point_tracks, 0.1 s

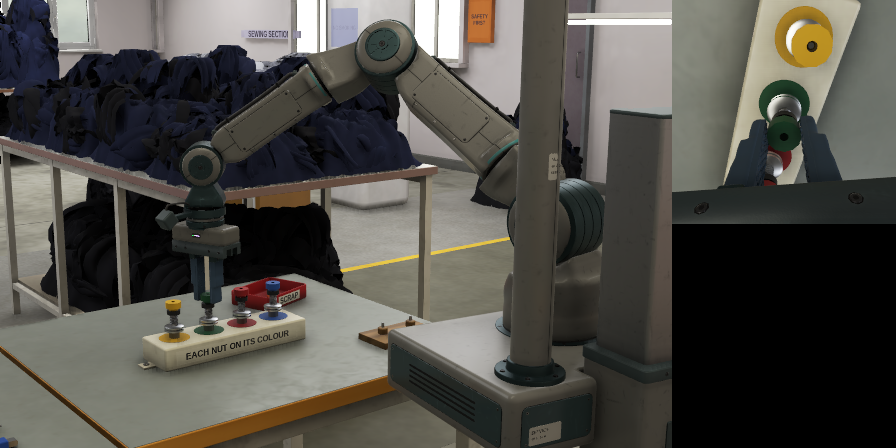R -218 119 1616, 1 98 21, -84 -11 53, 25. Base. Camera 1373, 0 -98 -21
0: (204.4, 224.1, 1.591)
1: (217.0, 295.0, 1.604)
2: (196.7, 291.2, 1.627)
base: (0.000, 0.000, 0.000)

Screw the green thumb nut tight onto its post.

0: (204.6, 224.3, 1.590)
1: (209.3, 294.7, 1.607)
2: (205.1, 291.8, 1.624)
